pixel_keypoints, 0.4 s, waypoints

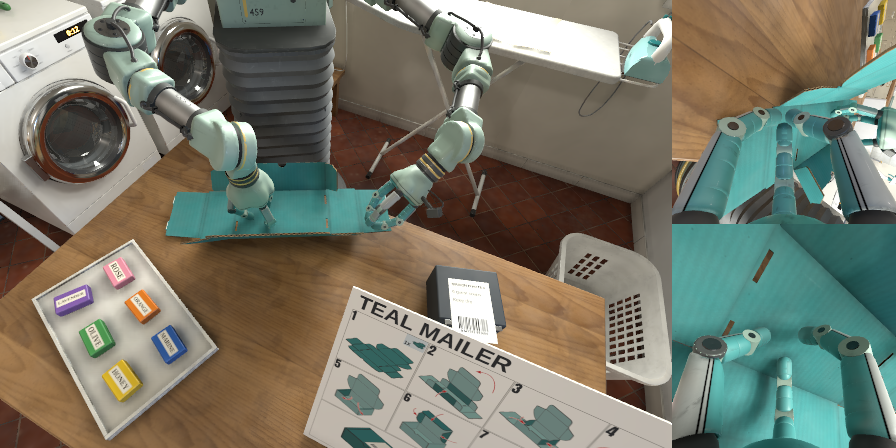R -173 -24 779, 1 45 89, 99 -15 6, 34, tips 0 -25 146, 22 13 146, -22 13 146. L 82 -8 750, -68 65 33, -38 7 -92, 6, tips 0 11 147, 9 -6 147, -9 -5 147. Base. Camera 1466, 5 -58 -81

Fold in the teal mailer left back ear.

R412445515411489513438483514t500491503i500500500m497508502 L572475471531533482534526490i500500500m500499499 B500499500
